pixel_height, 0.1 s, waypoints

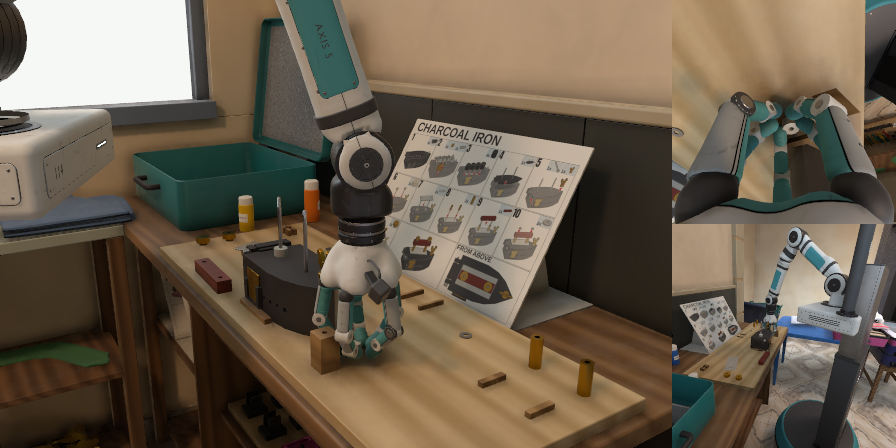R 30 394 750, 0 100 0, -72 0 70, 23, tips 0 -17 143, 15 -5 142, 16 14 144, -15 12 144, -15 -5 141. Base. Camera 428, 0 29 96, 100 1 0

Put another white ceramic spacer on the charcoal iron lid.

R361345034500500500504t500494503i508497505m499505503r499507503l492497505 B500500500
